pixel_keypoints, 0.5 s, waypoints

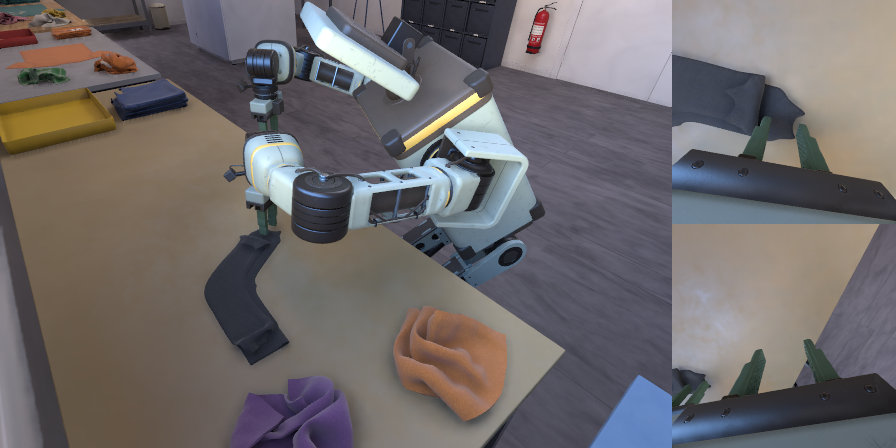R -195 -258 1134, -1 79 61, 29 -58 76, 54. L -171 4 969, -4 85 53, 33 -49 81, 36. Base. Camera 626, 0 -79 -61

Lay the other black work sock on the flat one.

R430309500 L429445509438500509428516510 B500500500
